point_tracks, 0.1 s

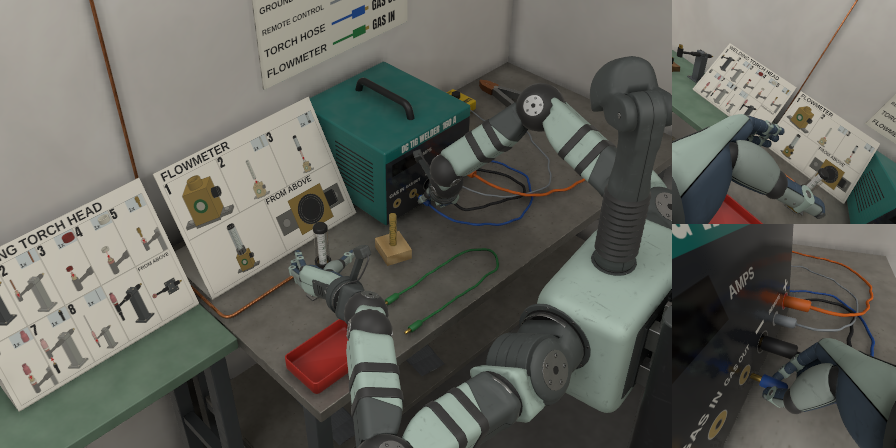R 210 -56 1999, -53 34 78, 78 -16 60, 4, tips 14 27 105, 14 49 106, 5 37 53, -8 36 47. L -20 56 1526, 16 -45 88, 98 -6 -21, 81, tips 13 10 103, 18 -89 104, 3 -89 105, -11 -90 102. Base. Camera 1322, -6 -76 -65
0: (458.6, 179.3, 1.906)
1: (421.8, 199.7, 1.992)
2: (429.2, 198.2, 2.006)
3: (0.014, 0.027, 0.105)
4: (0.014, 0.049, 0.106)
5: (0.005, 0.037, 0.053)
6: (-0.008, 0.036, 0.047)
10: (311.0, 289.9, 1.421)
11: (351.5, 253.3, 1.515)
12: (296.4, 256.1, 1.536)
13: (0.013, 0.010, 0.103)
14: (0.018, -0.089, 0.104)
15: (0.003, -0.089, 0.105)
16: (-0.011, -0.090, 0.102)
base: (0.000, 0.000, 0.000)

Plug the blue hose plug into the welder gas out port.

0: (457.8, 176.9, 1.908)
1: (421.9, 198.8, 1.994)
2: (428.0, 197.5, 2.006)
3: (0.016, 0.037, 0.102)
4: (0.015, 0.039, 0.103)
6: (-0.008, 0.035, 0.048)
10: (311.1, 289.8, 1.420)
11: (351.6, 253.3, 1.515)
12: (296.4, 256.0, 1.536)
